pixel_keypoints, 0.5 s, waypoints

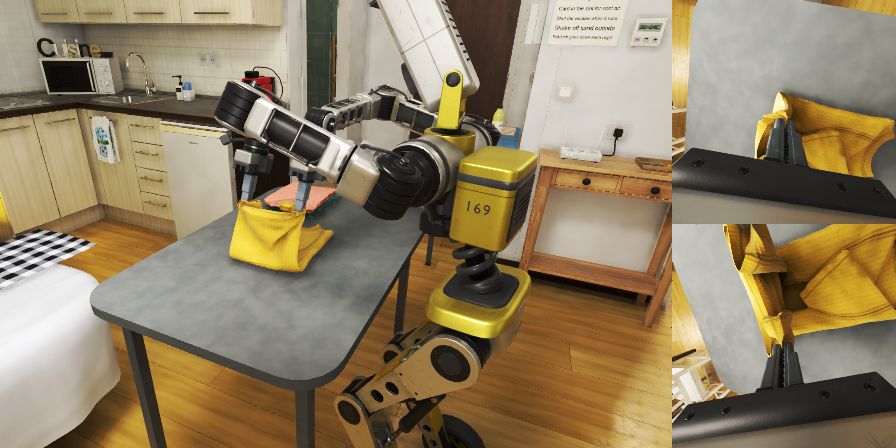R -89 -44 1018, -24 95 22, 36 -12 93, 3. L -232 -69 1069, -24 95 22, 35 -13 93, 3. Base. Camera 545, 2 -91 -41

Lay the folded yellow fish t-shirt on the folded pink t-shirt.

R494426630477486611482487615 L449418618435475607430475602 B500500500
